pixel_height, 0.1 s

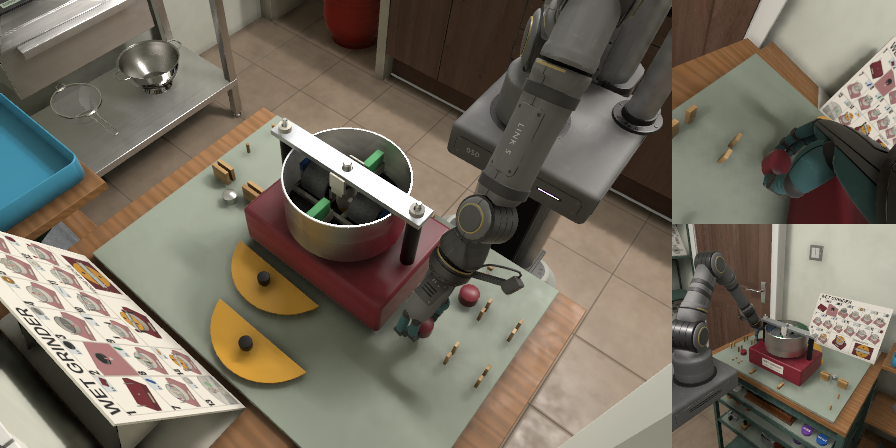R 139 773 369, 8 99 6, -82 10 -57, 28, tips 13 19 104, 20 59 106, 6 59 105. Base. Camera 828, 0 81 59, 100 0 0

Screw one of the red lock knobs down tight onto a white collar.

R423321064500500500485t501510498i499494499m500496498 B500500500
